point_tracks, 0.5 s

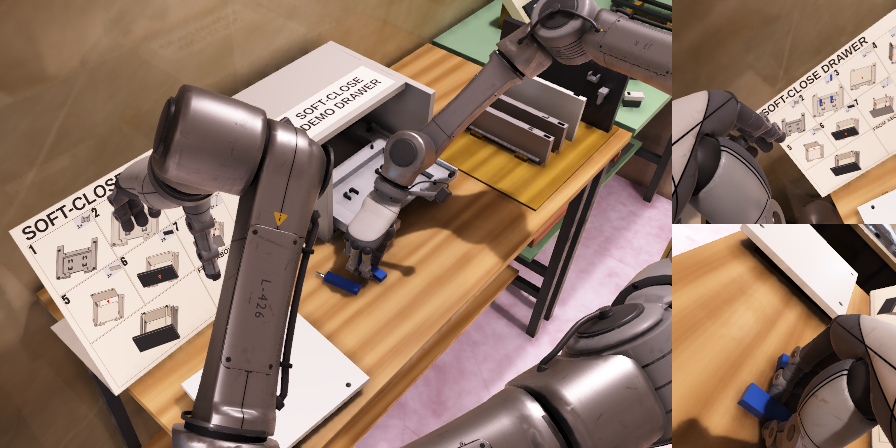R 63 80 1277, -4 67 74, -65 55 -53, 13, tips 16 35 134, 25 64 135, 6 64 135, -10 44 69. L -173 15 756, 1 70 71, 74 47 -47, 104, tips 9 10 133, 25 -112 135, 7 -113 135, -11 -113 131. Base. Camera 976, 0 -70 -71
0: (373.7, 222.2, 1.188)
1: (374.1, 260.1, 1.285)
2: (363.2, 270.2, 1.268)
3: (0.016, 0.035, 0.134)
4: (0.025, 0.064, 0.135)
5: (0.006, 0.064, 0.135)
6: (-0.010, 0.044, 0.069)
10: (159.7, 153.2, 0.671)
11: (216.7, 264.3, 0.727)
12: (146.4, 210.8, 0.786)
13: (0.009, 0.010, 0.133)
14: (0.025, -0.112, 0.135)
15: (0.007, -0.113, 0.135)
16: (-0.011, -0.113, 0.131)
base: (0.000, 0.000, 0.000)

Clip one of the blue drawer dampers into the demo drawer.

0: (374.7, 201.9, 1.154)
1: (372.9, 244.4, 1.248)
2: (366.0, 250.6, 1.237)
3: (0.018, 0.054, 0.127)
4: (0.024, 0.054, 0.132)
5: (0.006, 0.054, 0.131)
6: (-0.010, 0.044, 0.063)
10: (159.7, 153.3, 0.671)
11: (216.8, 264.3, 0.727)
12: (146.4, 210.8, 0.786)
